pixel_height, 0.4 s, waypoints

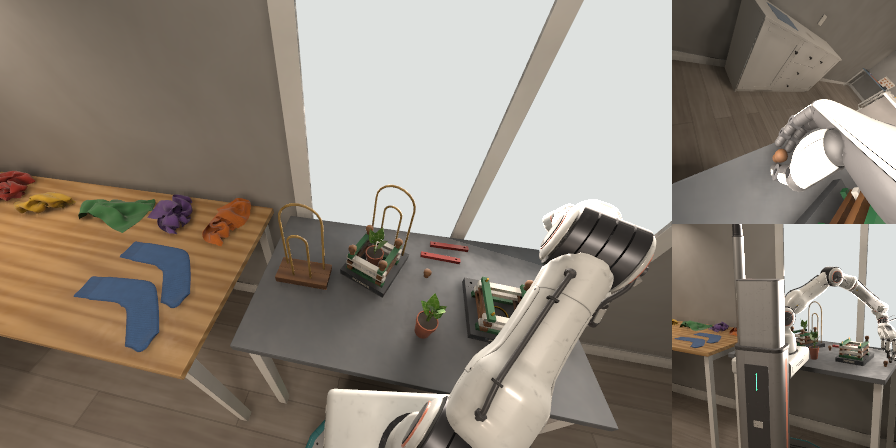R 695 758 397, -1 100 -1, 46 -1 -89, 32, tips 21 40 177, 34 93 178, 9 93 178, -14 57 94, -30 55 85. Base. Camera 792, 0 70 71, 100 0 0

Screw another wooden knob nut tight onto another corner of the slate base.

R562308033500500500497t500503500i500497500m500497500l500500500 B500500500
